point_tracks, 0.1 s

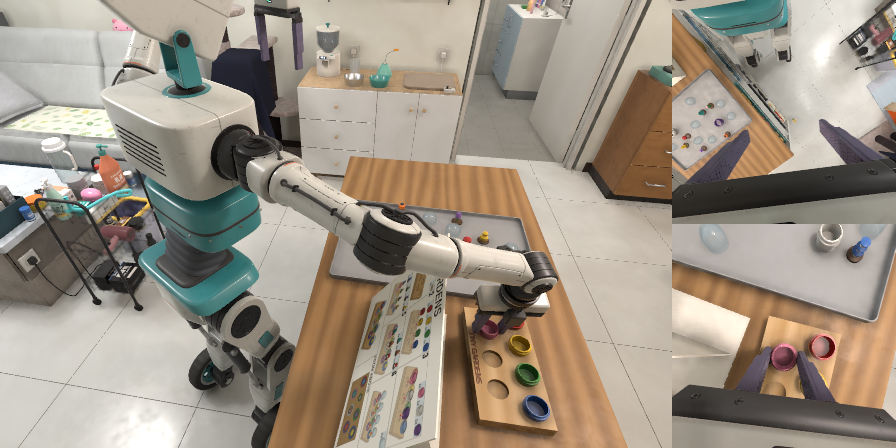R 357 241 871, 2 60 80, 100 3 -4, 48. L -158 -475 1082, 0 78 63, -77 -40 50, 128. Base. Camera 781, 0 -78 -63
0: (505.8, 304.3, 0.775)
1: (473.1, 325.8, 0.872)
2: (502.6, 326.8, 0.870)
10: (276.2, 12.4, 1.007)
11: (263.2, 54.8, 1.119)
12: (298.9, 64.0, 1.046)
base: (0.000, 0.000, 0.000)

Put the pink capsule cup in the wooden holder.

0: (505.8, 304.8, 0.775)
1: (470.1, 326.1, 0.872)
2: (505.2, 327.5, 0.869)
10: (276.3, 12.4, 1.007)
11: (263.3, 54.8, 1.119)
12: (299.0, 64.0, 1.046)
base: (0.000, 0.000, -0.001)
